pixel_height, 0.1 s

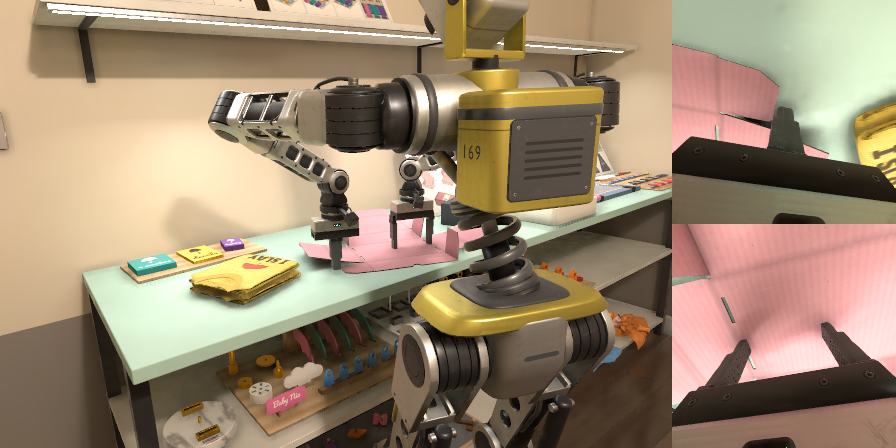R 199 372 1236, 0 100 1, -96 0 -28, 95. L -16 372 1073, -1 100 1, -97 -1 -26, 0. Base. Camera 387, -1 24 97, 100 4 0

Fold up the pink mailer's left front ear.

R411245004500499500501 L338265010 B500500500
